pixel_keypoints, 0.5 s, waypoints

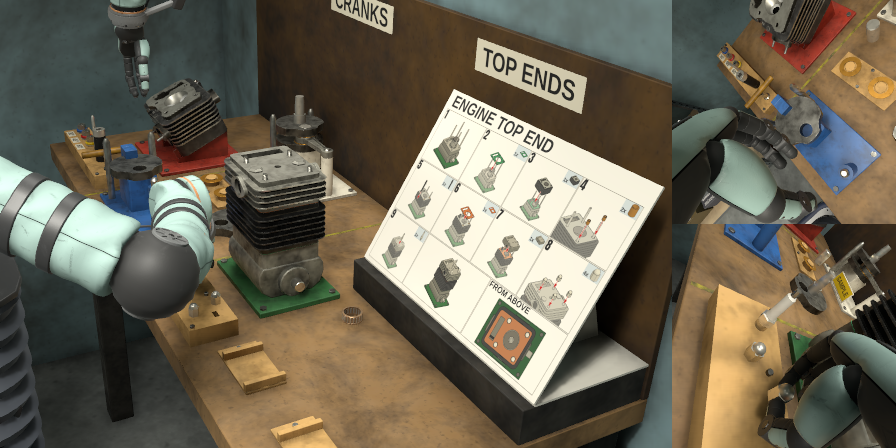R -212 91 1295, -2 90 44, 16 -43 89, 4, tips 15 27 90, 15 49 92, 5 37 55. L -337 -235 1446, 17 98 6, 43 -2 -90, 32, tips 13 -16 105, 20 -61 105, 5 -62 105. Base. Camera 1477, 2 -90 -44

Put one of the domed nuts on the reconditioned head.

R373374466376491468377482466t501505498i501495498m500501498 L294194500310293499303300502t500500500i500500500m500500500 B500500500
